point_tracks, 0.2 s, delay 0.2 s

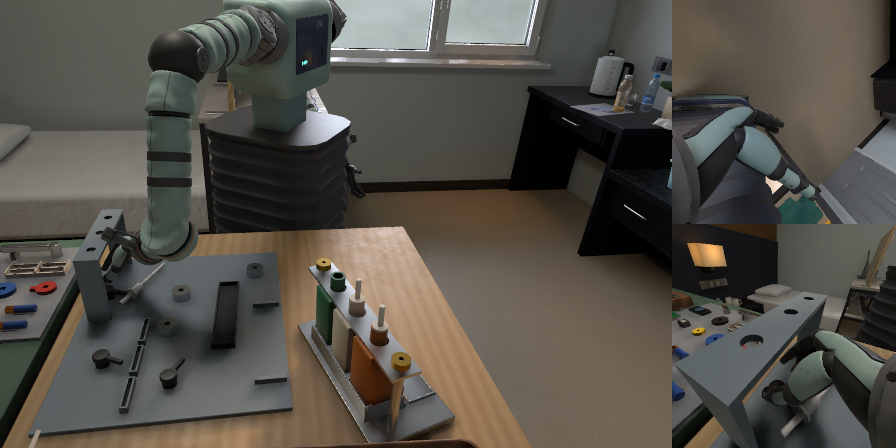R -431 93 903, -67 72 16, -30 -47 83, 26, tips 13 13 104, 13 66 105, 5 37 62. L 85 -137 1647, 52 51 -69, -13 -75 -65, 81, tips 13 10 103, 18 -89 104, 3 -90 105. Base. Camera 1469, 4 -88 -47
0: (143.1, 226.5, 0.883)
1: (103.1, 279.9, 0.884)
2: (105.3, 266.3, 0.922)
3: (0.013, 0.013, 0.104)
4: (0.013, 0.066, 0.105)
5: (0.005, 0.037, 0.062)
10: (341.1, 167.6, 1.730)
11: (358.4, 170.6, 1.614)
12: (361.2, 194.4, 1.680)
13: (0.013, 0.010, 0.103)
14: (0.018, -0.089, 0.104)
15: (0.003, -0.090, 0.105)
base: (0.000, 0.000, 0.000)

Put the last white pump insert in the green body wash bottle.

0: (144.9, 237.4, 0.895)
1: (105.8, 290.7, 0.895)
2: (107.3, 276.9, 0.933)
10: (341.2, 167.6, 1.729)
11: (358.5, 170.7, 1.614)
12: (361.2, 194.4, 1.680)
